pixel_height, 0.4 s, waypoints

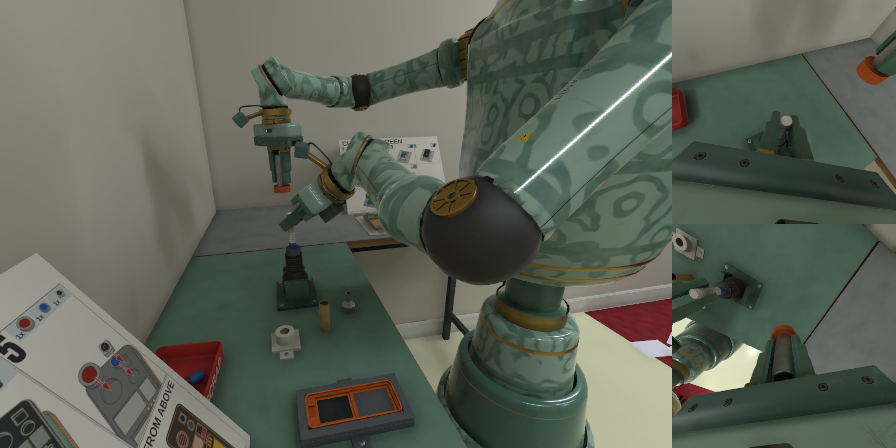R -131 143 739, 1 100 0, -80 0 60, 22. L -98 209 605, -70 64 34, 43 0 90, 13. Base. Camera 374, -1 33 94, 100 2 0

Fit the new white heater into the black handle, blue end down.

R280177231500500500494 L289226156500500500487 B500500500
